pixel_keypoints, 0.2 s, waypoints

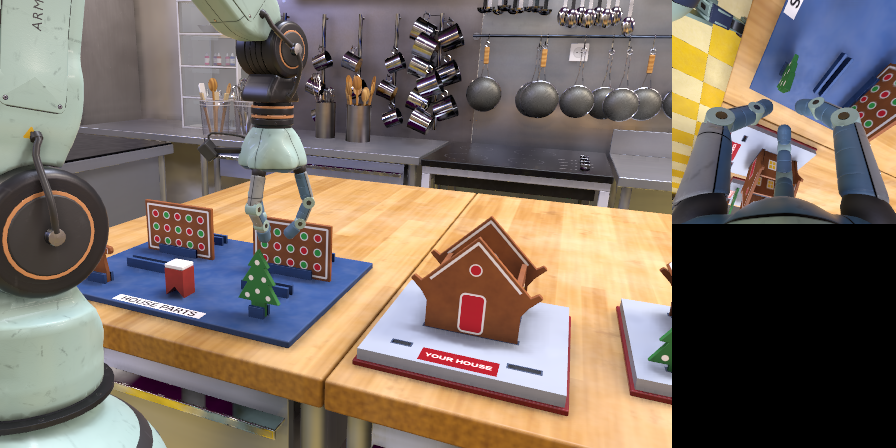R -93 7 807, -3 96 26, 39 -23 89, 30, tips 0 -23 147, 20 12 147, -20 12 147. Base. Camera 385, 3 -96 -28

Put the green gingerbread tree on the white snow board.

R425390506416518504435505509t500500500i500500500m500500500 B500500500
